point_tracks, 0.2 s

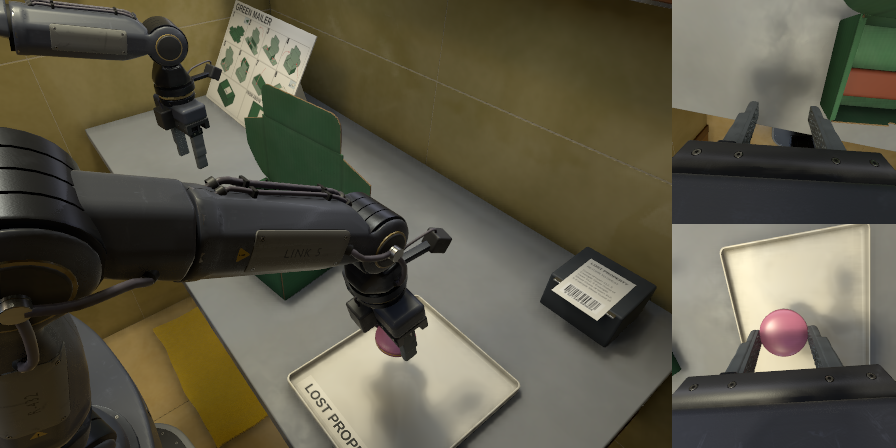R 81 155 637, 22 66 72, 54 54 -65, 56. L -289 -138 912, 1 76 64, 71 45 -55, 59. Base. Camera 623, -1 -76 -65
0: (379.4, 285.8, 0.551)
1: (376.3, 315.3, 0.662)
2: (409.8, 352.7, 0.613)
10: (176.9, 97.9, 0.834)
11: (202.0, 161.6, 0.890)
12: (180.8, 147.2, 0.933)
base: (0.000, 0.000, 0.000)

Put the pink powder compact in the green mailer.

0: (374.1, 257.0, 0.541)
1: (370.8, 292.4, 0.652)
2: (404.2, 326.7, 0.605)
10: (177.0, 97.9, 0.835)
11: (202.1, 161.6, 0.890)
12: (180.9, 147.2, 0.934)
